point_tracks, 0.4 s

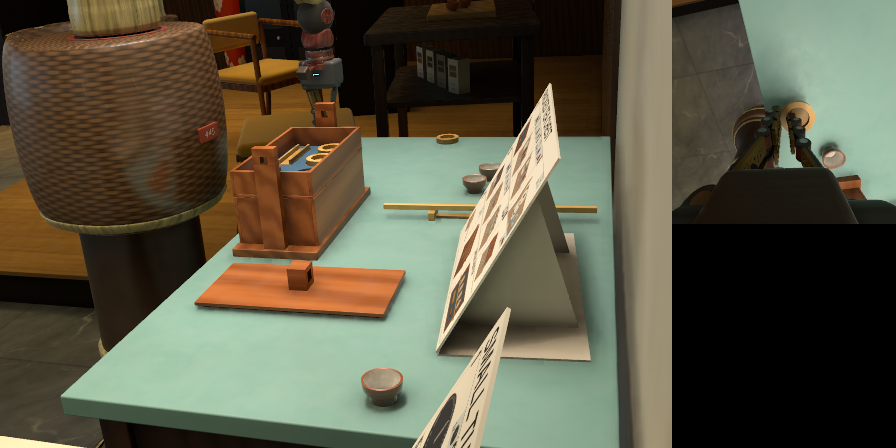R -20 -211 1863, 9 93 36, 90 7 -42, 10. Base. Camera 1313, -9 -93 -35
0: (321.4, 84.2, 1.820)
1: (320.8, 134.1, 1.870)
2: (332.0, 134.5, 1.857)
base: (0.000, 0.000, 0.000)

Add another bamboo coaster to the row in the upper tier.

0: (305.2, 60.8, 1.774)
1: (305.5, 112.6, 1.823)
2: (315.5, 112.8, 1.812)
